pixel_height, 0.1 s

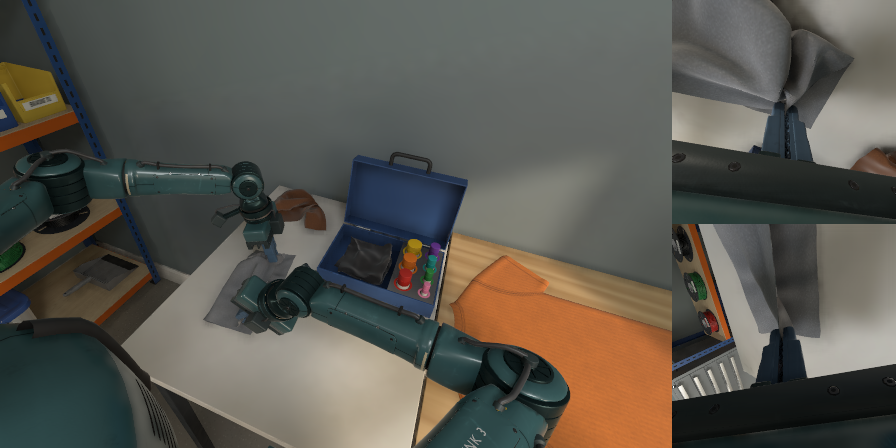R -154 561 380, -58 76 30, 74 64 -18, 2. L -123 562 547, 18 98 -2, 6 1 100, 2. Base. Camera 605, 3 64 77, 100 -5 0

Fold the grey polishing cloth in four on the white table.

R244315041500500503498 L273256039500499504498 B500500500
